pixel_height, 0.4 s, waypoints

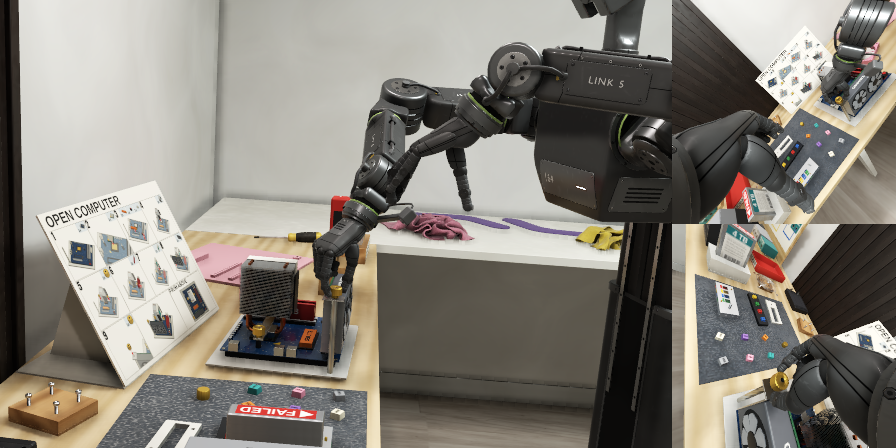R 23 355 1200, 0 100 0, -78 0 -62, 15, tips 9 21 104, 17 58 106, 6 38 59, -8 35 53, -18 34 47. L 139 162 998, 0 100 0, 95 0 -30, 81, tips 13 10 103, 18 -89 104, 3 -90 105, -11 -90 102, -24 -88 86. Base. Camera 513, 1 20 98, 100 -6 0

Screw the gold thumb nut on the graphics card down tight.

R335288158500500500493t504505500i496495500m500499502r500499503l500499503 L430199351500500500500 B500500500
